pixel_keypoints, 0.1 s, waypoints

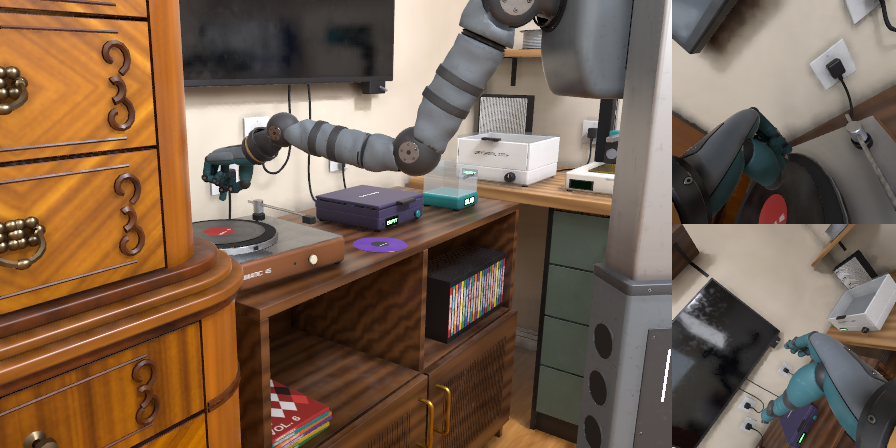R 499 -396 1390, -100 0 9, 8 -25 96, 96, tips 15 -12 123, 21 106 124, 4 106 125, -13 107 122, -28 104 102. L -229 -58 1251, -31 85 42, 78 48 -40, 0, tips 21 -45 81, 17 -48 125, 6 -44 74, -10 -40 66, -23 -39 60. Camera 1140, 0 -97 -25

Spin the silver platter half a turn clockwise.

R773236500725237500712239500 L402386503391469502384462503t500500500i500500500m500500500r500500500l500500501
